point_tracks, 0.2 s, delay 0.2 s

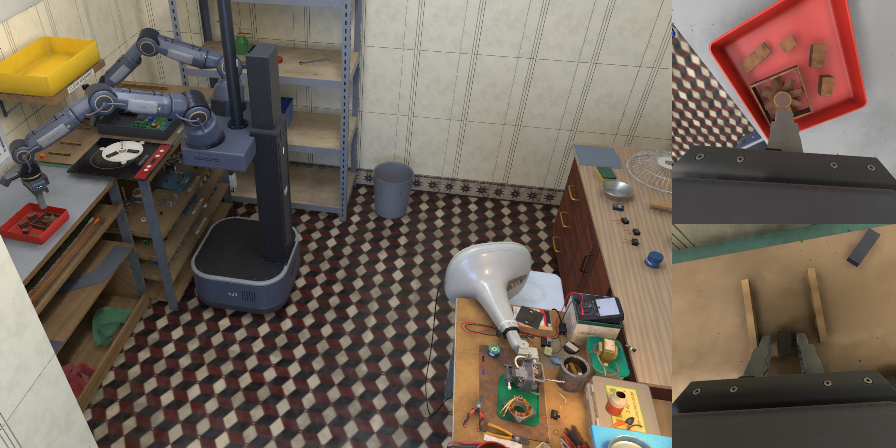R -1124 -479 2670, -49 60 63, 26 -60 76, 32. L -1056 -68 2062, 0 78 62, -71 -44 55, 0. Base. Camera 1316, 1 -79 -62
0: (99.6, 101.4, 2.594)
1: (90.5, 122.9, 2.650)
2: (96.9, 117.8, 2.690)
10: (30.7, 176.2, 1.988)
11: (40.4, 202.9, 2.068)
12: (42.8, 205.2, 2.057)
base: (0.000, 0.000, 0.000)

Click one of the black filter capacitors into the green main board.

0: (99.6, 102.1, 2.596)
1: (92.4, 121.9, 2.665)
2: (94.8, 119.9, 2.680)
